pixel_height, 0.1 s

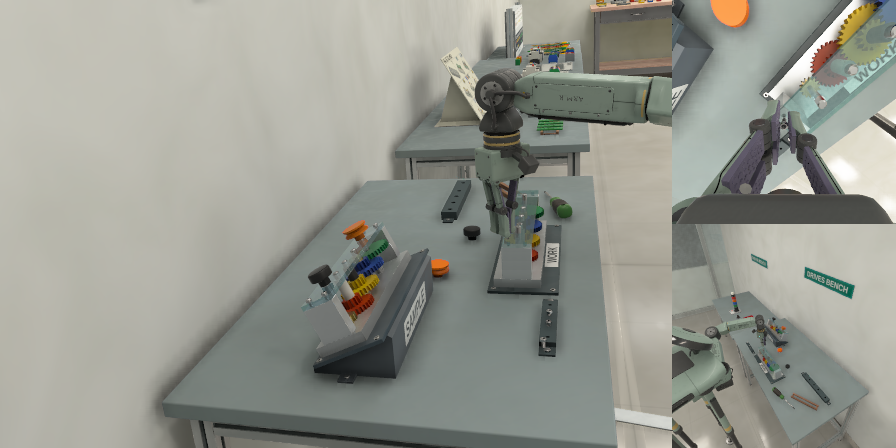R 262 443 1206, 0 100 0, 91 0 42, 8. Base. Camera 568, -4 32 95, 99 11 0

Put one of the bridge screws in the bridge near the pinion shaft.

R505226120500500500492
